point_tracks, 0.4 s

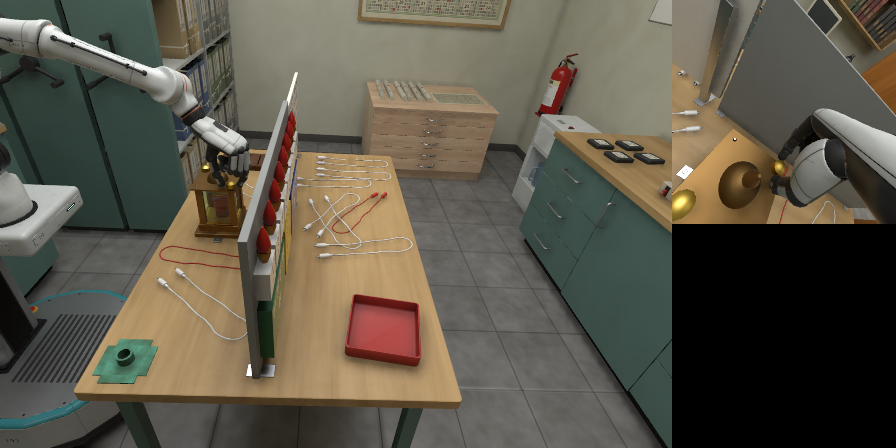R -305 -124 1129, -8 87 49, 100 6 5, 16, tips 21 39 177, 24 91 179, 9 63 99, -14 58 89, -30 58 80. Base. Camera 753, 6 -82 -57
0: (227.6, 140.3, 1.070)
1: (223.7, 180.0, 1.128)
2: (236.4, 180.8, 1.129)
3: (0.021, 0.039, 0.177)
4: (0.024, 0.091, 0.179)
5: (0.009, 0.063, 0.099)
6: (-0.014, 0.058, 0.089)
7: (-0.030, 0.058, 0.080)
base: (0.000, 0.000, 0.000)

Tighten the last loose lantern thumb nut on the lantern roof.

0: (227.7, 140.2, 1.069)
1: (226.6, 180.1, 1.128)
2: (233.5, 180.6, 1.129)
3: (0.004, 0.053, 0.177)
4: (0.040, 0.078, 0.178)
